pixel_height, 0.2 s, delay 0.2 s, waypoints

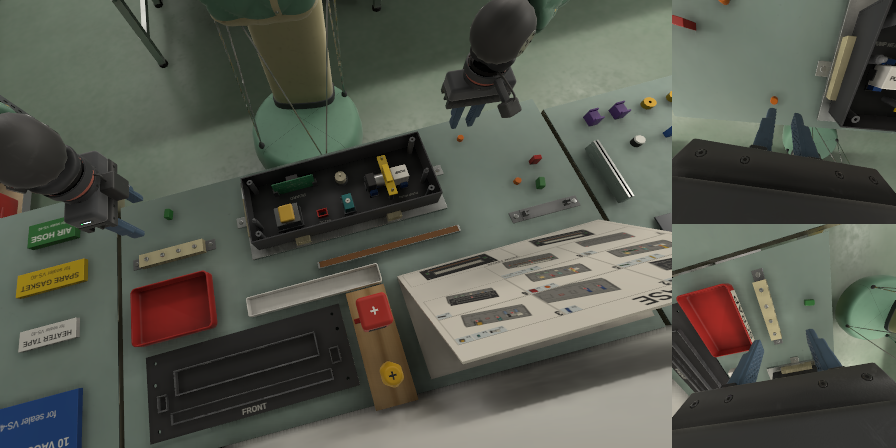R -406 516 217, 0 100 0, -24 0 97, 60. L 212 587 434, -1 100 0, -99 -1 -12, 23. Camera 665, -8 94 34, 100 8 0

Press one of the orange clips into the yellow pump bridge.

R134214149 L465128043500488499500
